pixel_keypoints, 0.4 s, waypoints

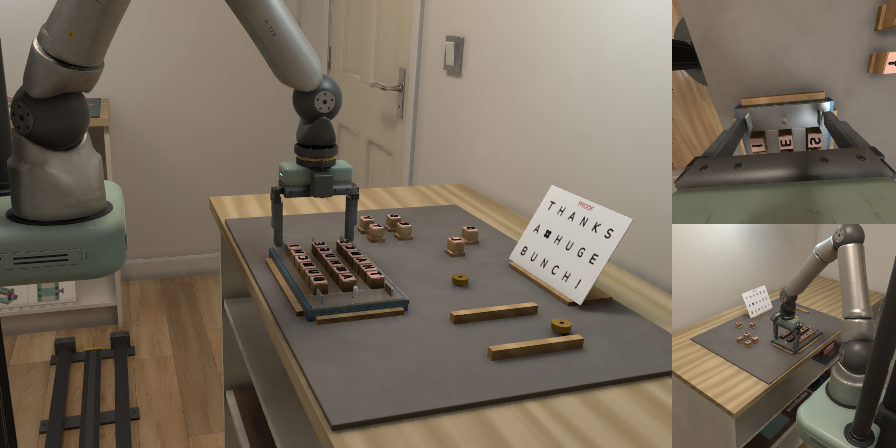R -36 19 1105, -3 95 31, 95 -6 30, 110. Base. Camera 411, 3 -95 -31

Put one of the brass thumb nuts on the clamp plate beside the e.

R502385478461497479538490479 B500500500
